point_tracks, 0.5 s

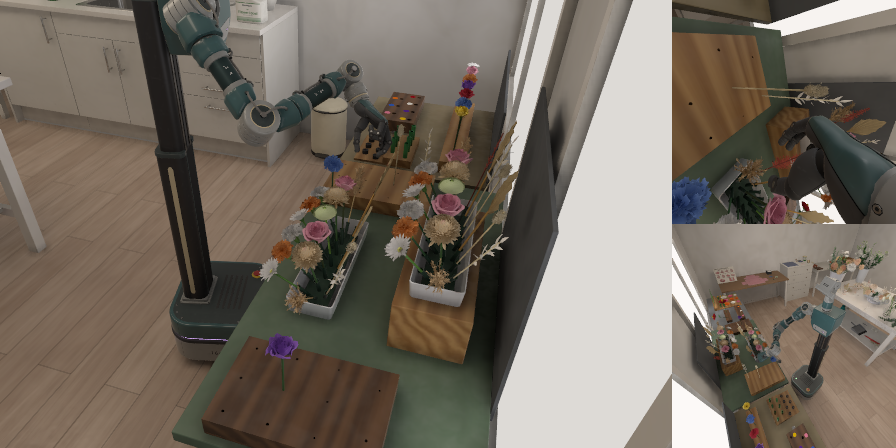R 94 -212 1471, -21 97 -7, 98 22 3, 47, tips 15 16 125, 24 78 125, 6 78 125, -10 41 66, -21 39 59. Base. Camera 893, 3 -81 -59
0: (376.2, 109.4, 1.479)
1: (356.1, 146.8, 1.470)
2: (378.8, 151.9, 1.472)
3: (0.015, 0.016, 0.125)
4: (0.024, 0.078, 0.125)
5: (0.006, 0.078, 0.125)
6: (-0.010, 0.041, 0.066)
7: (-0.021, 0.039, 0.059)
base: (0.000, 0.000, 0.000)

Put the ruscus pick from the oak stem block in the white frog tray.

0: (400.5, 87.4, 1.398)
1: (380.3, 129.0, 1.431)
2: (404.0, 133.2, 1.426)
5: (0.006, 0.077, 0.125)
6: (-0.010, 0.040, 0.066)
7: (-0.020, 0.039, 0.059)
